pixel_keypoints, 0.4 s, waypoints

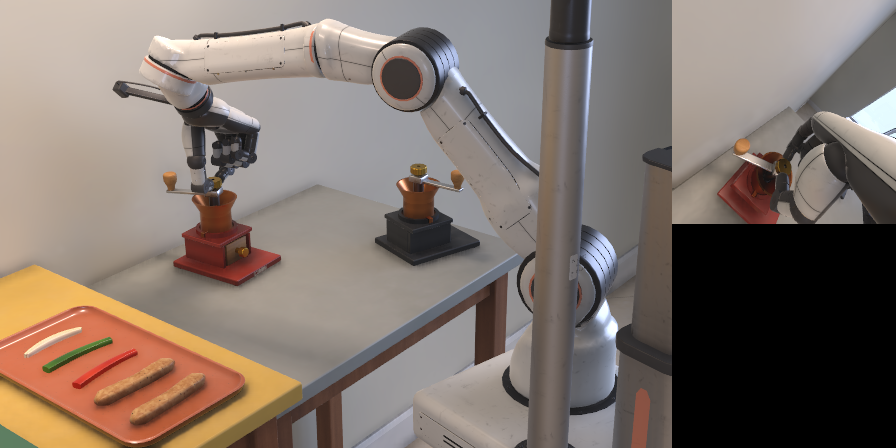R -211 -63 1964, 2 92 40, 43 -37 82, 11, tips 23 44 154, 25 88 156, 9 64 89, -14 61 80, -31 60 72. Camera 866, -3 -92 -40

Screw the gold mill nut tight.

R374349499374449503383444496t506513495i502488495m500500500r500500500l500500500
